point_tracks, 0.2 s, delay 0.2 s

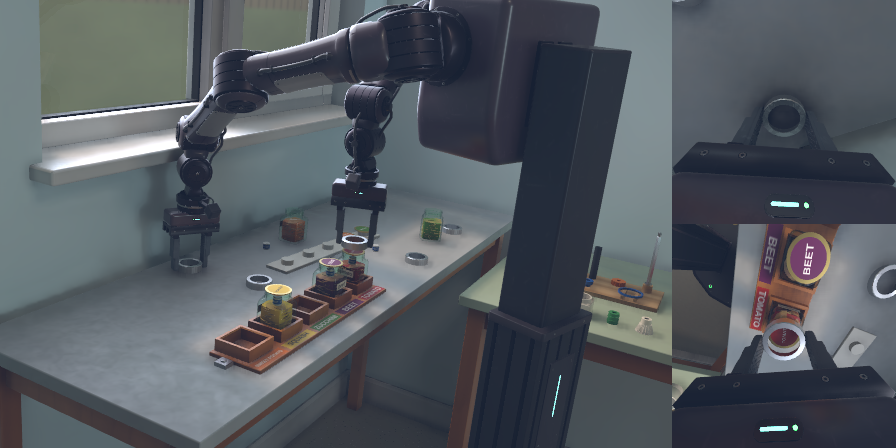R 40 32 1572, -9 95 29, -99 -13 11, 55. L -317 84 1625, -11 95 30, -83 8 -55, 55. Base. Camera 1421, 9 -95 -29
0: (359.7, 182.7, 1.537)
1: (371.8, 240.5, 1.568)
2: (336.5, 235.9, 1.576)
10: (191.3, 208.7, 1.589)
11: (171.9, 263.5, 1.604)
12: (204.4, 259.8, 1.645)
base: (0.000, 0.000, 0.000)

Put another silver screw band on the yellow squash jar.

0: (359.7, 182.7, 1.537)
1: (369.5, 240.2, 1.568)
2: (338.7, 236.2, 1.576)
10: (192.2, 200.8, 1.582)
11: (175.8, 256.0, 1.599)
12: (204.3, 252.7, 1.635)
